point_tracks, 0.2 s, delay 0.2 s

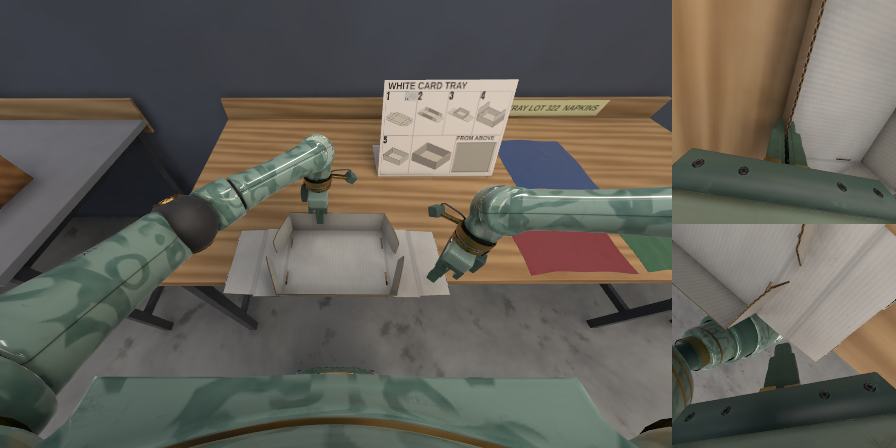R 225 118 516, -25 69 68, 60 -45 66, 0. L -45 -15 652, -1 68 73, -1 73 -68, 2. Base. Head 0 54. Camera 571, 0 -58 -81
0: (466.6, 241.7, 0.434)
1: (431.4, 277.1, 0.509)
2: (434.1, 271.9, 0.522)
10: (317.4, 184.5, 0.564)
11: (319.2, 220.6, 0.644)
12: (319.6, 215.2, 0.659)
base: (0.000, 0.000, 0.000)
head: (0.001, 0.948)

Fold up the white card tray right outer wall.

0: (484.1, 241.4, 0.429)
1: (440.5, 275.8, 0.501)
2: (444.4, 272.6, 0.514)
10: (317.4, 184.5, 0.564)
11: (319.2, 220.3, 0.645)
12: (319.6, 215.4, 0.659)
